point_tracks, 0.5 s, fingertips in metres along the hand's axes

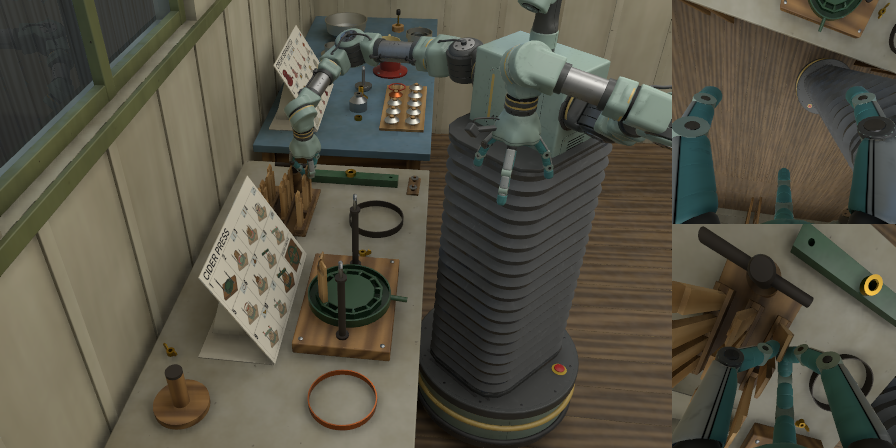R -87 -162 2023, 6 66 75, 99 8 -15, 4, tips 0 -13 146, 2 4 143, -9 7 146. L 349 -95 1312, 3 80 60, -62 -46 64, 142, tips 0 82 147, 71 -41 147, -71 -41 147. Base. Camera 1926, -2 -80 -60
0: (303.5, 141.8, 1.934)
1: (303.4, 170.7, 2.025)
2: (310.9, 171.2, 2.022)
3 thumb: (0.000, -0.013, 0.146)
4 index: (0.002, 0.004, 0.143)
5 middle: (-0.009, 0.007, 0.146)
10: (516.8, 122.4, 1.241)
11: (478.0, 159.8, 1.364)
12: (541.4, 192.9, 1.260)
13 thumb: (0.000, 0.082, 0.147)
14 index: (0.071, -0.041, 0.147)
15 middle: (-0.071, -0.041, 0.147)
base: (0.000, 0.000, 0.000)

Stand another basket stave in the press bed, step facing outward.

0: (302.5, 124.0, 1.899)
1: (299.9, 154.1, 1.991)
2: (312.4, 154.9, 1.986)
3 thumb: (0.000, 0.012, 0.130)
4 index: (-0.013, -0.011, 0.129)
5 middle: (0.020, -0.012, 0.121)
10: (517.1, 122.4, 1.241)
11: (478.2, 159.7, 1.364)
12: (541.6, 192.9, 1.260)
